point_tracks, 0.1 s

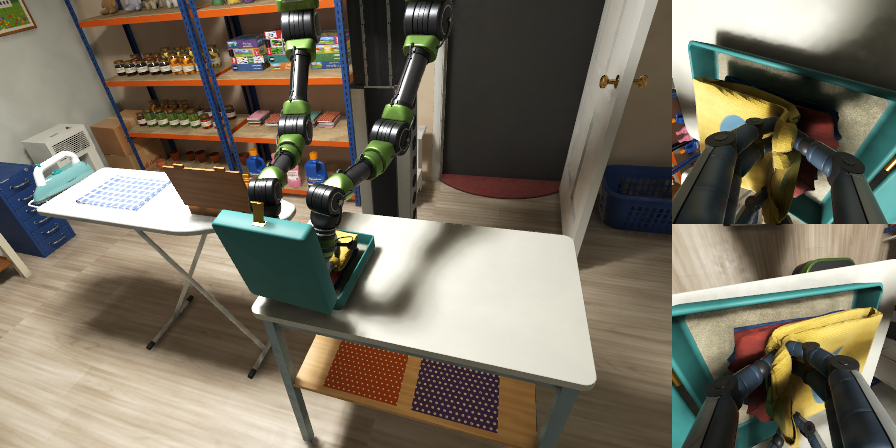R -133 92 1209, 36 54 76, 32 -84 45, 2, tips 0 -10 145, 12 9 146, -12 9 147. L -12 111 1159, 14 51 85, -22 85 -47, 3, tips 0 10 144, 12 -12 146, -12 -10 147. Base. Camera 846, -12 -80 -58
0: (272.5, 232.7, 1.118)
1: (290.2, 256.4, 1.204)
2: (292.8, 250.1, 1.214)
3: (0.000, -0.010, 0.145)
4: (0.012, 0.009, 0.146)
5: (-0.012, 0.009, 0.147)
10: (324.4, 241.7, 1.057)
11: (330.1, 264.4, 1.154)
12: (331.9, 257.2, 1.165)
13: (0.000, 0.010, 0.144)
14: (0.012, -0.012, 0.146)
15: (-0.012, -0.010, 0.147)
base: (0.000, 0.000, 0.000)

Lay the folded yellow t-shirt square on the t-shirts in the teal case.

0: (273.1, 235.2, 1.123)
1: (290.7, 258.4, 1.210)
2: (293.1, 252.7, 1.219)
3: (0.000, 0.008, 0.136)
4: (0.012, -0.003, 0.141)
5: (-0.012, -0.007, 0.140)
10: (324.8, 244.9, 1.062)
11: (330.5, 266.7, 1.160)
12: (332.0, 260.6, 1.169)
13: (0.000, -0.004, 0.137)
14: (0.012, 0.000, 0.141)
15: (-0.012, 0.005, 0.140)
